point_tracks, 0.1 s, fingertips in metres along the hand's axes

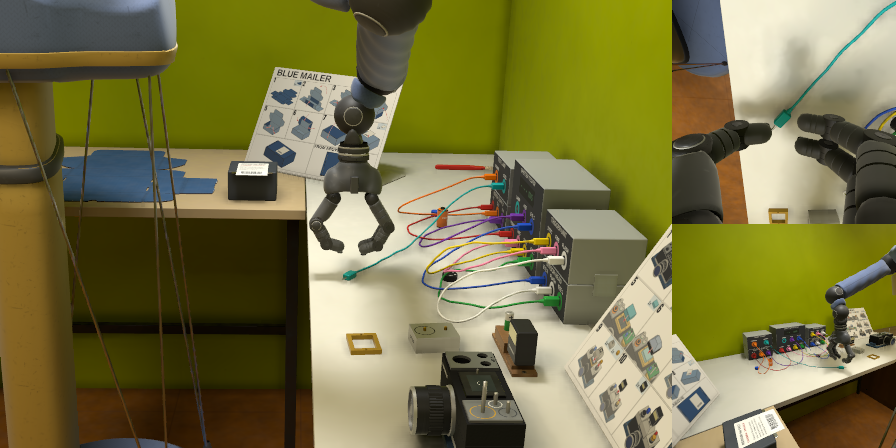R 30 53 1739, -2 98 20, 100 1 5, 27, tips 0 -25 159, 15 24 160, -15 24 160. Base. Camera 640, 3 -95 -31
0: (351.8, 189.2, 1.715)
1: (338.4, 250.3, 1.738)
2: (362.4, 250.5, 1.740)
3 thumb: (0.000, -0.025, 0.159)
4 index: (0.015, 0.024, 0.160)
5 middle: (-0.015, 0.024, 0.160)
base: (0.000, 0.000, 0.000)

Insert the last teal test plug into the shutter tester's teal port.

0: (352.2, 191.8, 1.718)
1: (338.5, 252.6, 1.742)
2: (362.5, 253.1, 1.742)
